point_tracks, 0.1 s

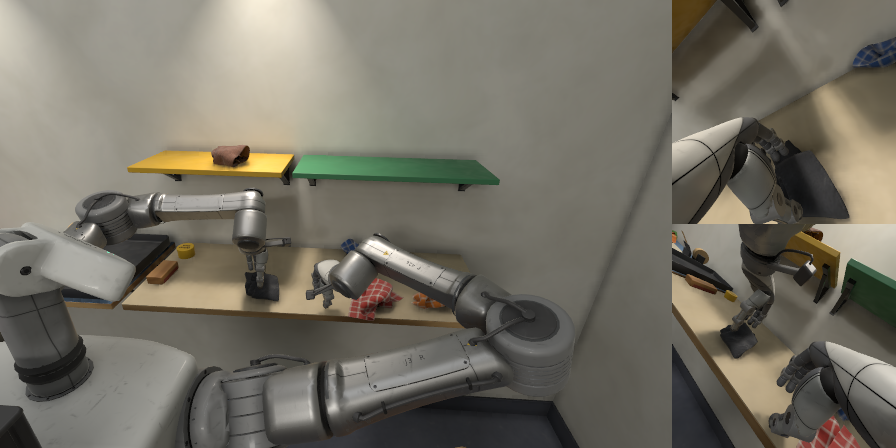R -36 188 907, -11 74 67, -30 -66 69, 38, tips 14 24 134, 25 78 136, 6 78 135, -11 79 131. L -218 146 996, -3 89 46, 24 45 -86, 66, tips 12 -10 134, 25 -92 135, 7 -92 135, -11 -93 132. Base. Camera 622, 2 -91 -42
0: (325.5, 264.2, 0.827)
1: (324.5, 303.1, 0.887)
2: (318.7, 285.4, 0.927)
3: (0.014, 0.024, 0.134)
4: (0.025, 0.078, 0.136)
5: (0.006, 0.078, 0.135)
6: (-0.011, 0.079, 0.131)
10: (256.7, 237.5, 0.940)
11: (260.7, 282.3, 0.959)
12: (259.2, 265.1, 1.033)
13: (0.012, -0.010, 0.134)
14: (0.025, -0.092, 0.135)
15: (0.007, -0.092, 0.135)
16: (-0.011, -0.093, 0.132)
base: (0.000, 0.000, 0.000)

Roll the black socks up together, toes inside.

0: (325.5, 264.2, 0.827)
1: (324.5, 303.0, 0.887)
2: (318.6, 285.4, 0.927)
4: (0.025, 0.078, 0.135)
10: (256.7, 240.1, 0.939)
11: (260.3, 286.4, 0.954)
12: (260.1, 265.0, 1.041)
13: (0.010, -0.001, 0.133)
14: (0.025, -0.099, 0.135)
15: (0.007, -0.100, 0.135)
16: (-0.011, -0.101, 0.132)
